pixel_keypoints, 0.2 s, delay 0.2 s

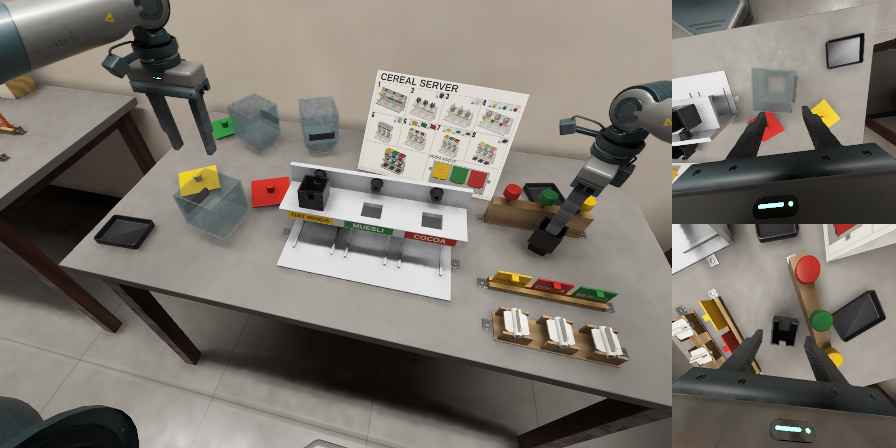R 492 -15 710, 0 66 75, 69 -54 48, 78. L -299 -166 683, 0 66 75, -97 -18 15, 66. Base. Camera 634, 0 -66 -75

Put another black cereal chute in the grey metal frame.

R750436521 L337298500 B500500500
